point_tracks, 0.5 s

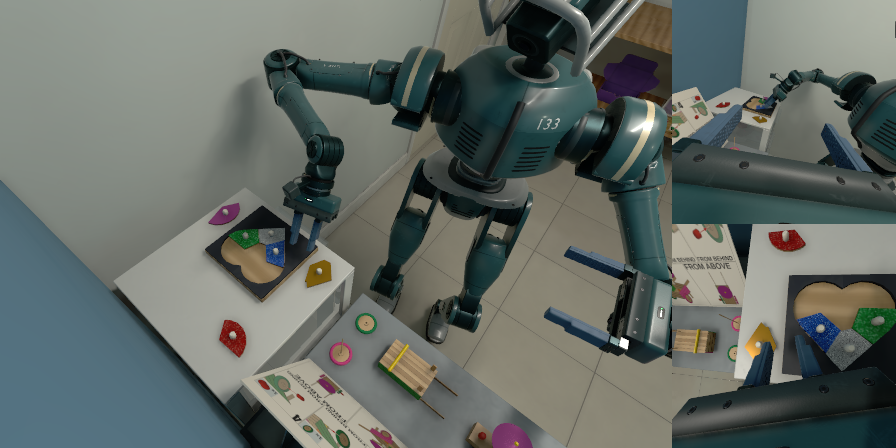R -74 39 804, -25 90 36, -91 -35 23, 32. L 338 87 532, -83 -41 37, 55 -67 49, 110. Base. Camera 1619, 3 -61 -79
0: (314.1, 190.6, 0.760)
1: (311.9, 244.9, 0.798)
2: (291.4, 236.5, 0.810)
10: (659.8, 324.4, 0.488)
11: (574.7, 251.0, 0.564)
12: (553.7, 317.8, 0.500)
base: (0.000, 0.000, 0.000)

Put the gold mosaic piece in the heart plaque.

0: (332.7, 199.9, 0.763)
1: (331.8, 253.5, 0.802)
2: (310.4, 246.1, 0.812)
10: (659.9, 324.4, 0.488)
11: (574.8, 251.0, 0.564)
12: (553.8, 317.8, 0.500)
